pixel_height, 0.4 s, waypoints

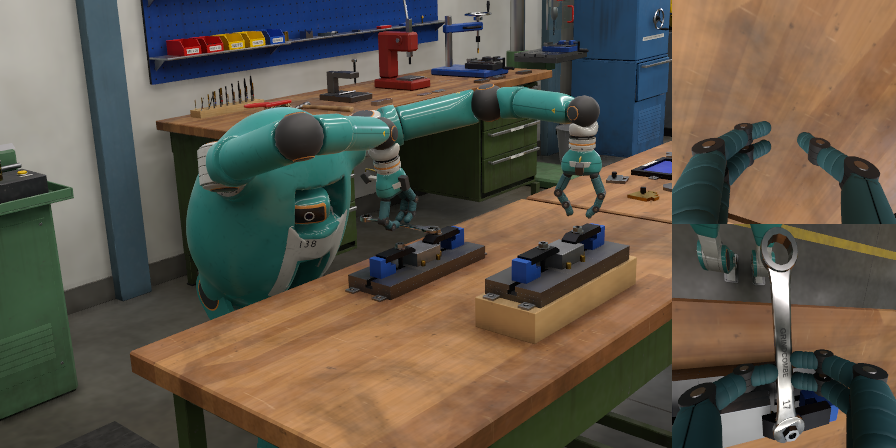R 118 584 1933, 17 97 20, 61 -26 75, 11, tips 0 -14 128, 12 14 131, -12 14 131. L 547 585 1986, -1 100 -1, -93 0 37, 28, tips 0 23 145, 12 -22 146, -12 -22 147. Base. Camera 665, -1 28 96, 100 5 0

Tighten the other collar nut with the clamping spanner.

R402225080500500500489t500510494i500489492m500491495 L579209080500500500501t500500500i500501500m500500500
